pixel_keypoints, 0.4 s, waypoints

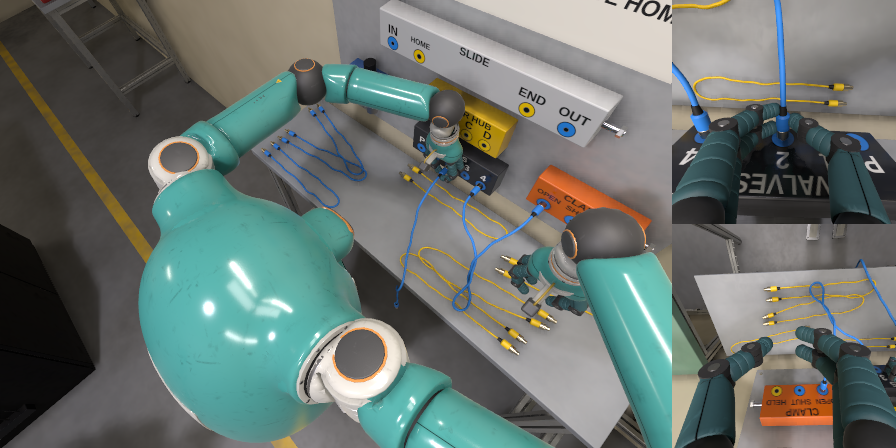R 343 114 603, 22 41 89, -69 -58 44, 25, tips 0 -21 146, 12 21 146, -12 20 146. L 273 -135 921, 23 40 89, -68 -59 44, 7, tips 0 12 145, 12 -11 146, -12 -13 146. Base. Camera 1675, -13 -49 -86

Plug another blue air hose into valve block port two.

R727568500713611502691588499t500500500i500500500m500500500 L608376505603414503609419506t500467479i500525487m500528486 B500500500
